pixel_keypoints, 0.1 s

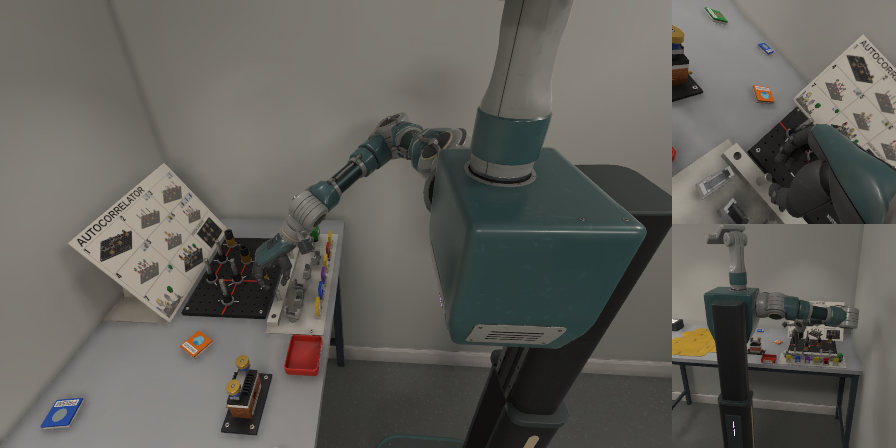R -158 149 881, 4 82 58, -98 13 -12, 26, tips 15 27 124, 24 67 125, 7 67 125, -10 40 66, -21 39 59. Base. Camera 698, -5 -82 -57

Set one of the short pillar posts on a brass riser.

R433534502450586501432590502t500499500i500500500m500500499r500500500l500500500 B500500500
